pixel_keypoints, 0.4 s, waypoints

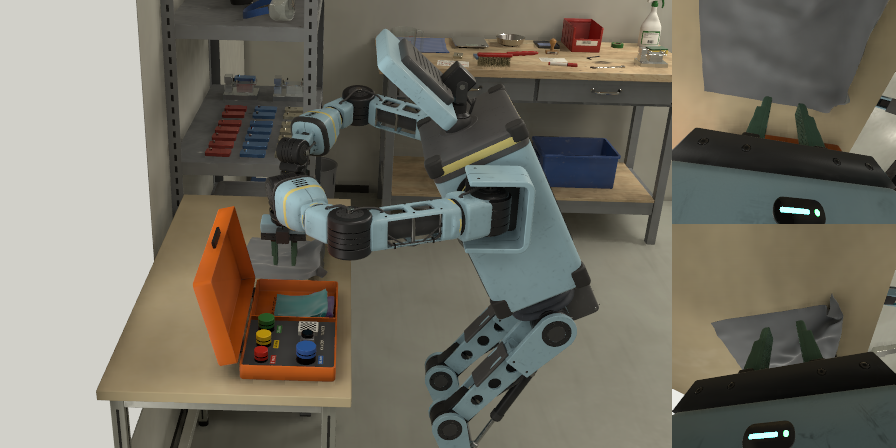R -118 3 2401, -2 96 28, 100 3 -3, 34. L -130 91 2206, -1 84 54, 100 3 -3, 34. Base. Camera 1052, 3 -91 -41

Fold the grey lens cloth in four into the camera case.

R455438500445501500464502500 L444493500457553499436552499 B500500500
